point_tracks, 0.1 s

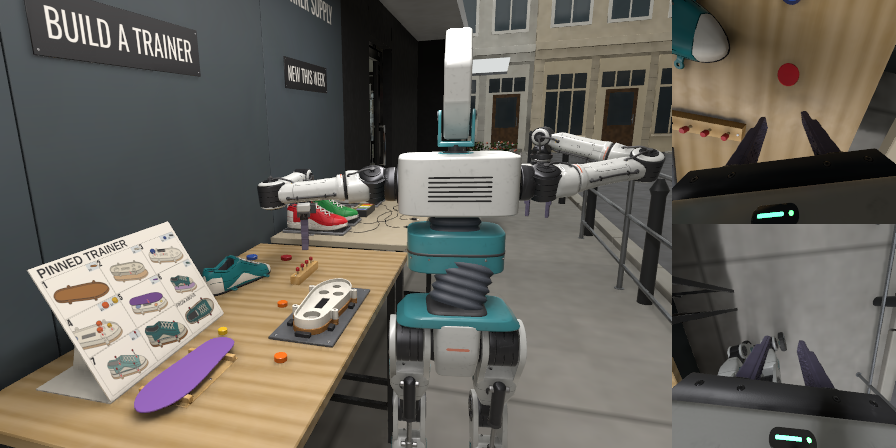R 690 -37 1537, 3 97 23, 85 10 -52, 51. L -117 78 1719, 3 97 23, -4 -22 97, 64. Base. Camera 526, -3 -97 -23
0: (538.7, 177.3, 1.510)
1: (525.1, 211.3, 1.556)
2: (547.3, 213.0, 1.519)
10: (303.2, 212.6, 1.692)
11: (304.8, 240.3, 1.759)
12: (304.2, 246.2, 1.678)
base: (0.000, 0.000, 0.000)

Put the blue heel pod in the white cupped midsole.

0: (538.7, 177.3, 1.510)
1: (525.0, 211.3, 1.556)
2: (547.4, 213.0, 1.519)
10: (298.7, 212.3, 1.695)
11: (300.5, 240.0, 1.763)
12: (299.6, 245.8, 1.682)
